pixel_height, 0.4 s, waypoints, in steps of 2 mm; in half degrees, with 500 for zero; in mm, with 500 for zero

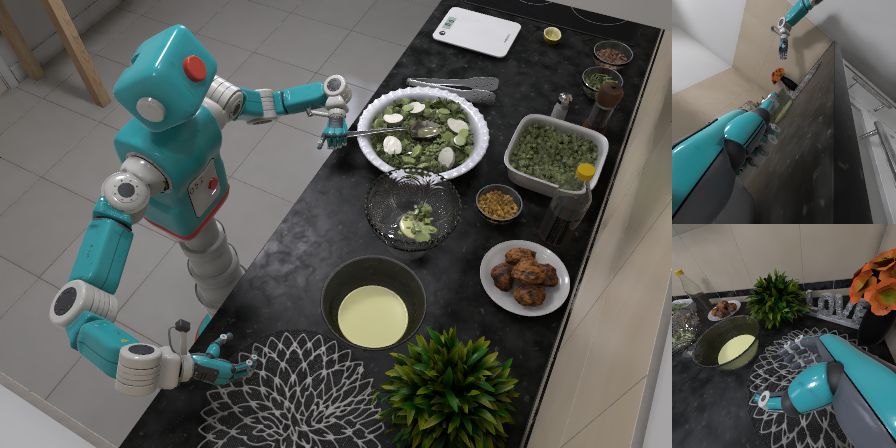R -190 836 351, 41 50 76, 78 23 -58, 41, tips 10 6 82, 14 56 82, 3 56 82, -8 56 81, -18 58 72. L -53 993 905, -4 83 -55, 2 55 83, 0, tips 37 -66 52, 15 -30 37, 3 -29 35, -8 -28 32, -19 -27 32. Camera 1936, -4 82 58, 100 4 0

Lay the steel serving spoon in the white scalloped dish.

R240346550500500500501t500500500i500499500r500500500 L331154471500500500500t506503501i500480531m500477537r500478536l498484527
